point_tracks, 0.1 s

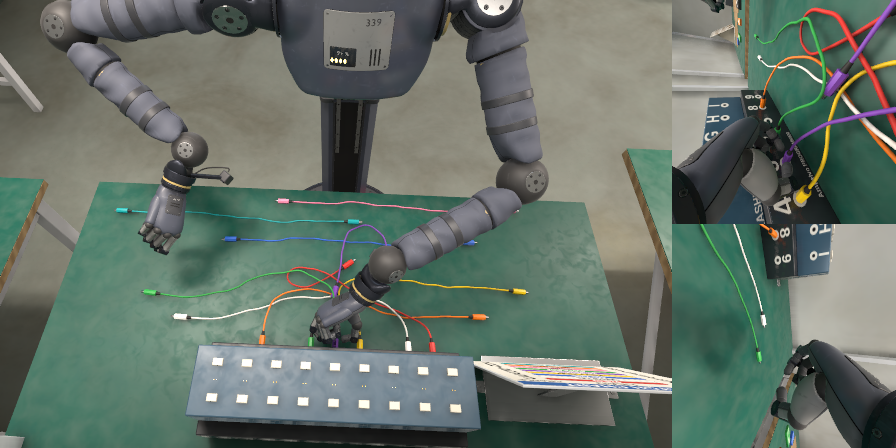R -401 33 949, -69 48 55, 22 85 -48, 10, tips 18 29 107, 17 65 108, 7 44 74, -10 41 66, -22 39 60. L 0 255 907, 2 94 33, 100 1 -8, 10, tips 19 -29 107, 19 -64 108, 7 -45 63, -10 -43 57, -22 -41 51. Base. Camera 1760, 2 -49 -87
0: (180.3, 211.1, 0.883)
1: (153.6, 232.1, 0.956)
2: (153.9, 243.9, 0.941)
3: (0.018, 0.029, 0.107)
4: (0.017, 0.065, 0.108)
5: (0.007, 0.044, 0.074)
6: (-0.010, 0.041, 0.066)
7: (-0.022, 0.039, 0.060)
10: (333.8, 293.3, 0.867)
11: (342.0, 343.8, 0.906)
12: (327.9, 343.4, 0.908)
13: (0.019, -0.029, 0.107)
14: (0.019, -0.064, 0.108)
15: (0.007, -0.045, 0.063)
16: (-0.010, -0.043, 0.057)
17: (-0.022, -0.041, 0.051)
base: (0.000, 0.000, 0.000)

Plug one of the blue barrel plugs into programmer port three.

0: (180.3, 211.0, 0.883)
1: (153.6, 232.1, 0.956)
2: (153.8, 243.8, 0.941)
3: (0.017, 0.029, 0.107)
7: (-0.021, 0.039, 0.060)
10: (336.7, 284.8, 0.859)
11: (344.9, 336.1, 0.898)
12: (330.6, 335.7, 0.900)
13: (0.018, -0.029, 0.107)
14: (0.018, -0.064, 0.107)
15: (0.007, -0.045, 0.069)
16: (-0.010, -0.042, 0.061)
17: (-0.021, -0.040, 0.056)
